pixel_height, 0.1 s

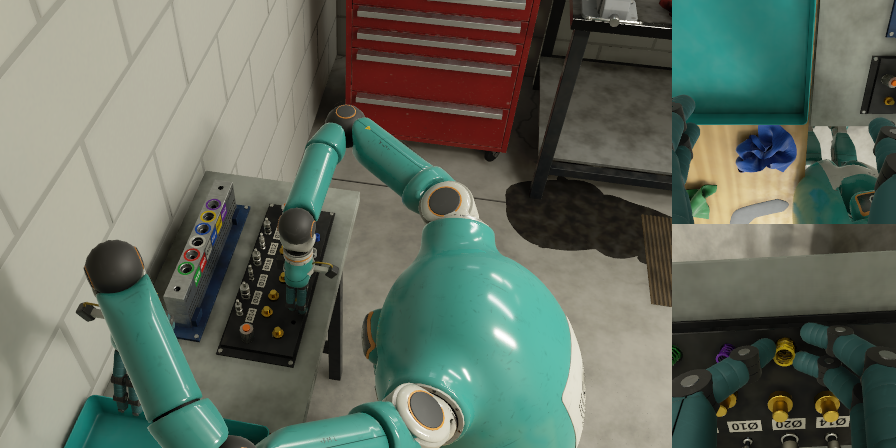R -83 1286 938, 0 100 -2, -19 -2 -98, 14, tips 0 -15 145, 12 20 146, -12 14 145. L -291 970 589, 0 100 0, 24 0 97, 126, tips 0 75 145, 12 -74 147, -12 -74 147. Base. Camera 1305, 0 74 67, 100 1 0

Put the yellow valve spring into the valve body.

R300298019500500500486t500503499i500500500m500495498 B500500500
